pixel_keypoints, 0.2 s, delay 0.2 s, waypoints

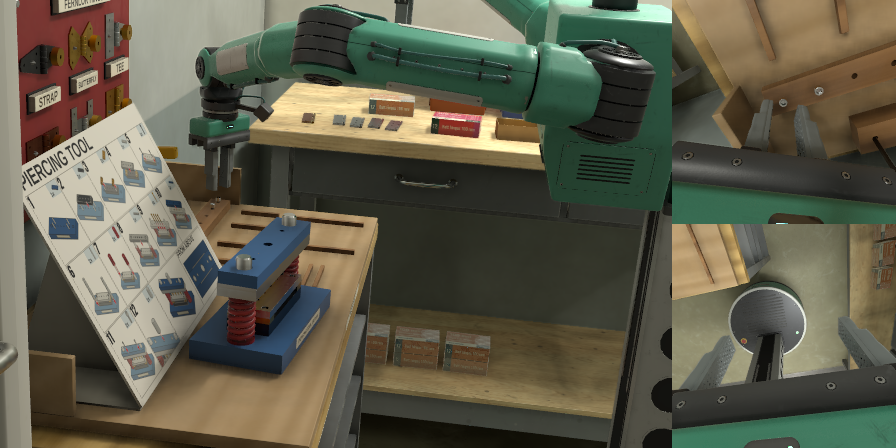R 125 -357 1855, -7 95 30, 16 -29 94, 110. L -213 -76 1790, -6 95 30, -61 20 -77, 24. Base. Camera 566, 6 -95 -31

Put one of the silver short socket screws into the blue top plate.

R571130500562222500568211500 L384344502 B500500500
